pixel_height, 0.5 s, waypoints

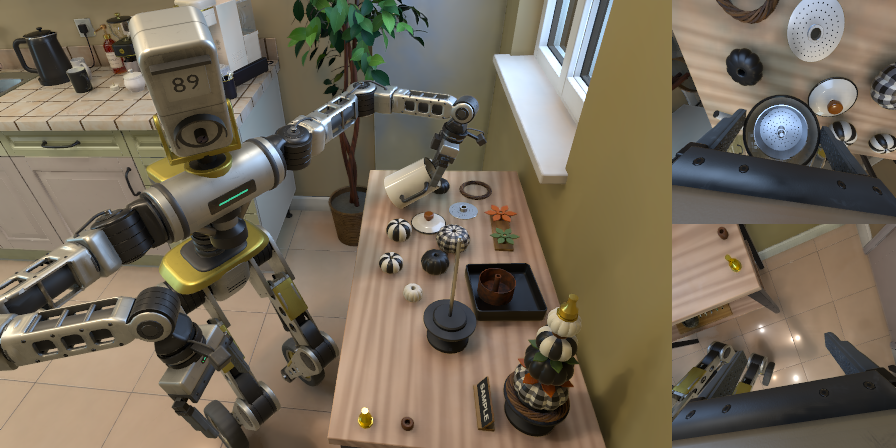R -237 666 392, 29 96 -8, -27 0 -96, 108. L 237 707 1107, -31 95 7, -20 1 -98, 101. Base. Camera 831, -5 62 78, 100 8 0

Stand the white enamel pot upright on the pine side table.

R226396164 L415163148498499489497
